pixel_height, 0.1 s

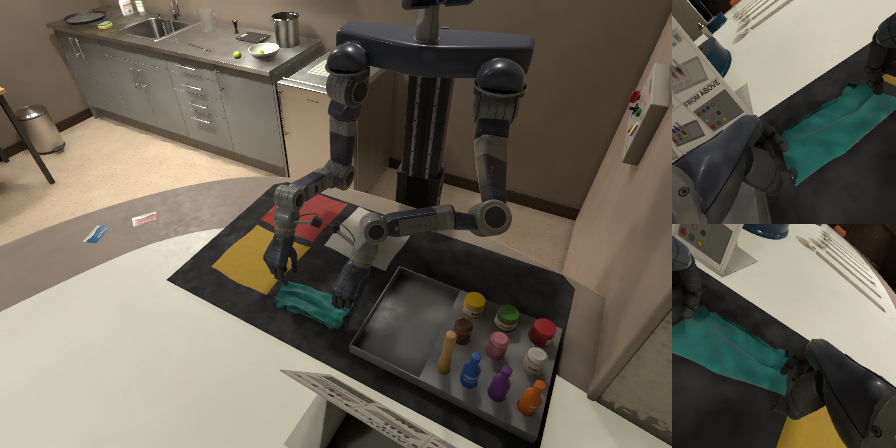R -175 939 815, 14 99 1, -50 8 -86, 20, tips 15 22 124, 15 69 126, 6 43 74, -10 40 66, -21 39 59. L -19 938 722, -6 99 13, 52 -8 85, 16, tips 15 -24 124, 16 -67 125, 6 -43 73, -10 -40 65, -21 -39 60. Base. Camera 989, -3 67 74, 100 4 0

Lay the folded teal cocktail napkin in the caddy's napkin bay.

R290274051496500503498t500502500i500500500m500500500r500500500l500500500 L344297052496500503503t499501501i499497501m500500500r500500500l500500499 B500500500
